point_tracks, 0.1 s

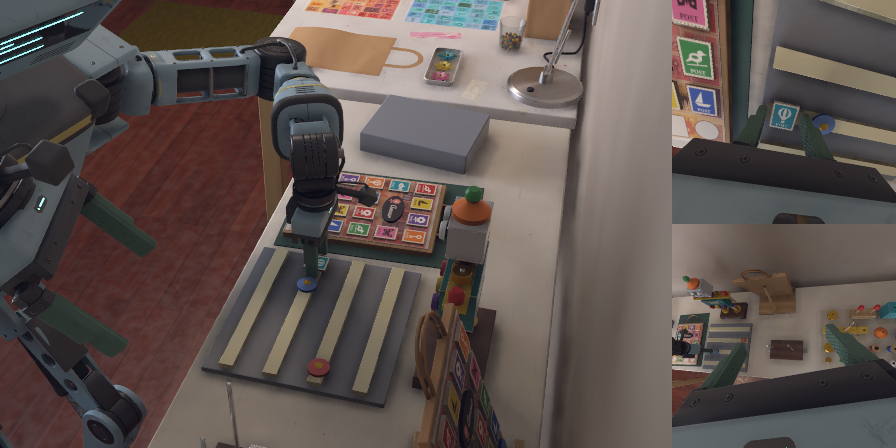R -185 57 735, 66 58 48, -3 66 -75, 110. L -33 58 1409, 1 78 63, -26 61 -75, 47. Base. Camera 951, -1 -78 -62
0: (8.3, 207.8, 0.677)
1: (139.5, 238.3, 0.784)
2: (106.5, 345.6, 0.686)
10: (314.0, 200.5, 1.333)
11: (310.0, 270.3, 1.384)
12: (321.1, 244.7, 1.434)
base: (0.000, 0.000, 0.000)

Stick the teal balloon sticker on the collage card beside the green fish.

0: (8.3, 208.1, 0.677)
1: (139.6, 238.7, 0.784)
2: (106.6, 345.9, 0.686)
10: (313.4, 200.6, 1.333)
11: (311.1, 266.5, 1.391)
12: (319.0, 248.5, 1.426)
